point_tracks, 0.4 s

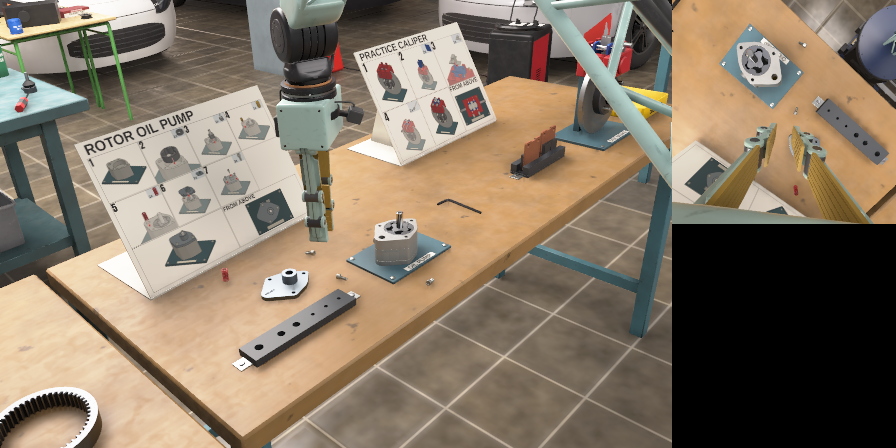R -27 -1 1157, 7 88 47, -22 47 -85, 30. Base. Camera 644, -6 -88 -47
0: (314.5, 161.1, 1.101)
1: (323.4, 216.2, 1.179)
2: (316.5, 229.4, 1.136)
base: (0.000, 0.000, 0.000)

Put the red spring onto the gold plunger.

0: (251.3, 176.2, 1.103)
1: (262.3, 230.1, 1.182)
2: (256.8, 243.9, 1.138)
